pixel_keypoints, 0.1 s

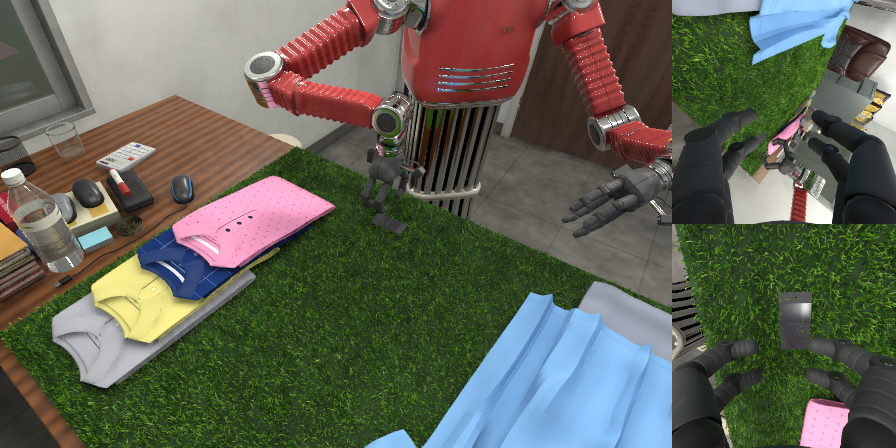R 120 -53 1026, 1 74 67, -58 55 -60, 48, tips 18 -32 131, 18 32 131, -18 32 131, -18 -32 131. L 480 -8 818, -85 51 13, -30 -27 -91, 60, tips 18 38 147, 18 -38 147, -18 -38 147, -18 38 147. Camera 692, 0 -74 -67

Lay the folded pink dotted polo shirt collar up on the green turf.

R557414481560464484545488479t500500500i500501500m500501500r500499500 L797445500745483497736500503t500500500i500500500m500500500r500500500
